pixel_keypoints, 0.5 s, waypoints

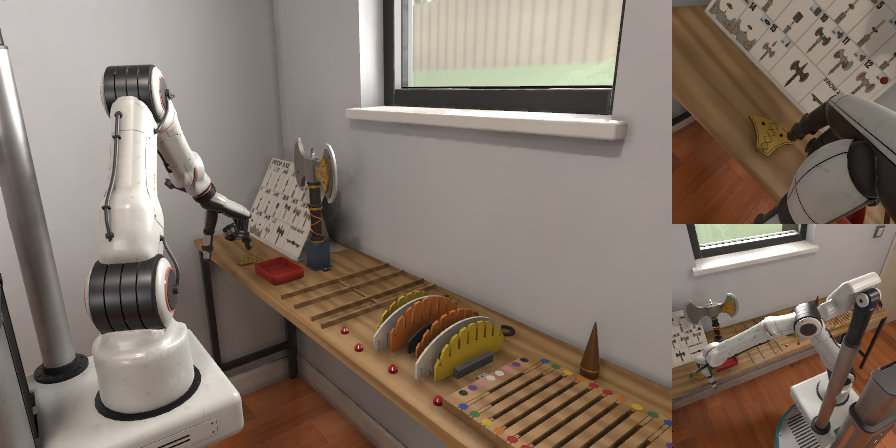R -322 79 1452, -1 97 24, 67 -18 72, 81, tips 28 1 180, 25 149 176, 9 60 102, -14 55 90, -30 54 81. Base. Camera 555, -4 -96 -29

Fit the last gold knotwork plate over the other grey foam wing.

R389479500374545496407532504t494484495i497500500m500503504r500502504l501501503 B500500500
